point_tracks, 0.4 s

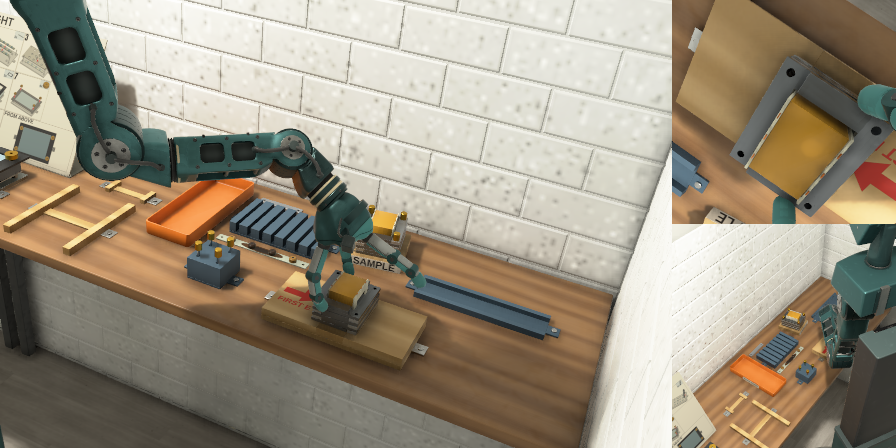R 28 101 1218, 16 90 41, -90 -3 43, 144, tips 0 -116 131, 54 31 153, -54 31 153. Base. Camera 794, 9 -85 -52
0: (340.5, 218.8, 1.169)
1: (399.4, 288.7, 1.182)
2: (307.7, 281.8, 1.253)
3: (0.000, -0.116, 0.131)
4: (0.054, 0.031, 0.153)
5: (-0.054, 0.031, 0.153)
base: (0.000, 0.000, 0.000)

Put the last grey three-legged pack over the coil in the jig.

0: (342.6, 218.6, 1.167)
1: (397.2, 288.2, 1.184)
2: (313.5, 281.9, 1.248)
4: (0.046, 0.026, 0.154)
5: (-0.045, 0.026, 0.154)
